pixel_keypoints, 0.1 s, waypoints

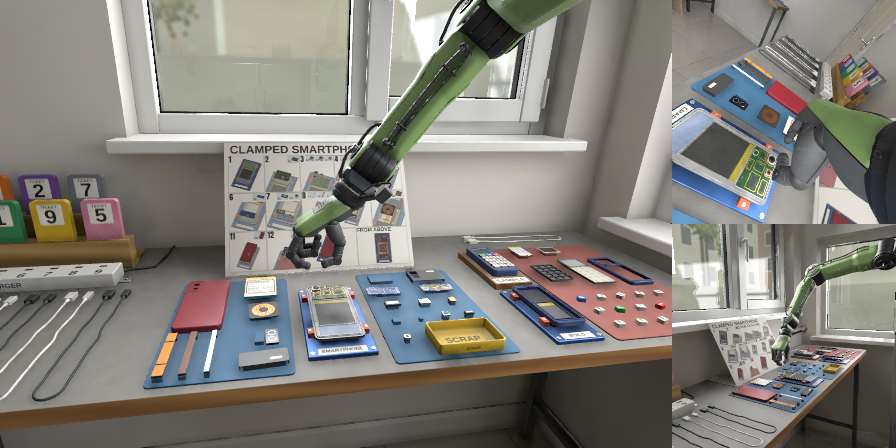R -38 85 722, -2 95 32, -99 3 -16, 8, tips 17 30 106, 18 64 108, 6 44 74, -10 40 66. Base. Camera 375, 2 -95 -32

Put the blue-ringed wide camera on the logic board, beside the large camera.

R479471498487562499469564498t500500500i500500500m500500500r500501499 B500500500
